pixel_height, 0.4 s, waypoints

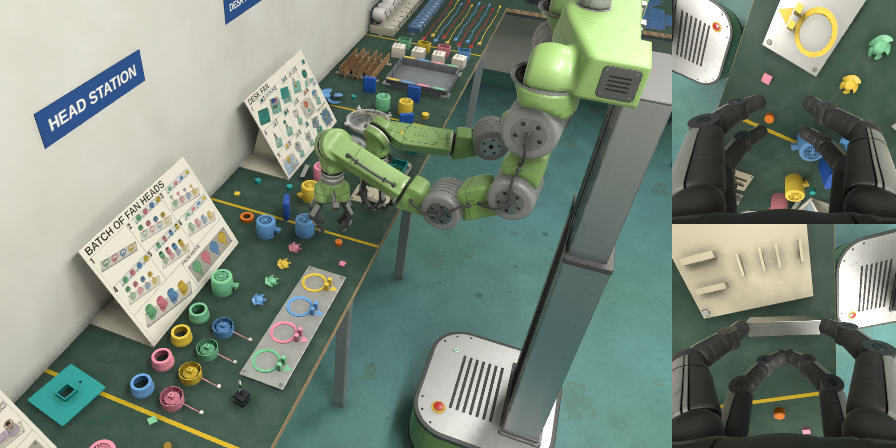R 148 1154 1490, 0 100 0, 84 0 -54, 67, tips 19 -41 147, 18 42 146, -18 6 146, -18 -3 146. L 15 1052 1263, 0 100 0, -100 0 -9, 36, tips 18 26 146, 18 -26 147, -18 -26 147, -18 26 147. Base. Camera 1197, 2 64 77, 100 -3 0

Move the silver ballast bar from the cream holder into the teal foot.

R374173067500486499485t500525495i500463491m500468480r500532479 L330223144500500500501t500500500i500500500m500500500r500500500 B500500500
